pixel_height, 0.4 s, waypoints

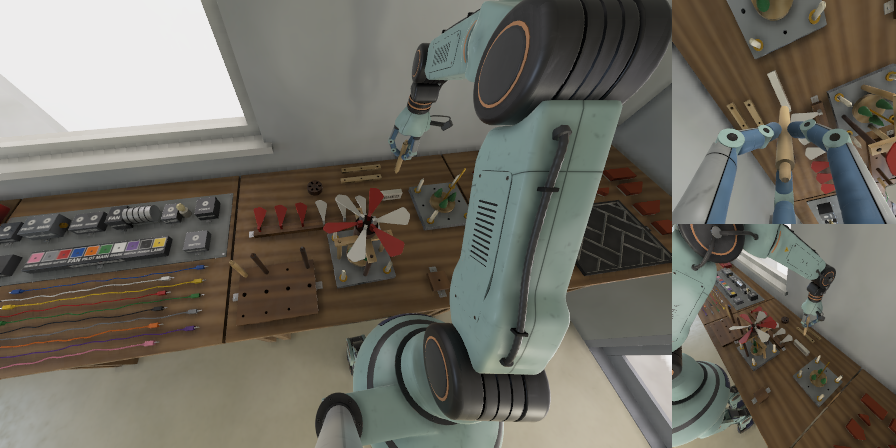R 212 497 559, -1 100 0, -70 0 -72, 10, tips 0 -12 146, 12 6 146, -11 7 146. Base. Camera 754, 0 86 51, 100 0 0

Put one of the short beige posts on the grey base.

R450149257500530499490t500516490i479488486m522488485
